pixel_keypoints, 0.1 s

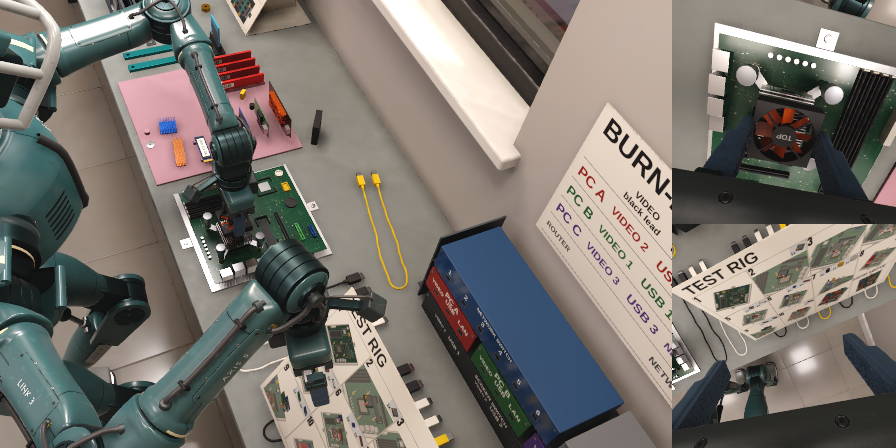R -32 171 878, 7 56 82, 22 80 -56, 110. L -203 -13 1335, -11 58 81, -41 -77 50, 58. Base. Camera 1170, 11 -59 -80

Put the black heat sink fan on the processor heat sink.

R464631500 L397438503392475501403513505 B500500500
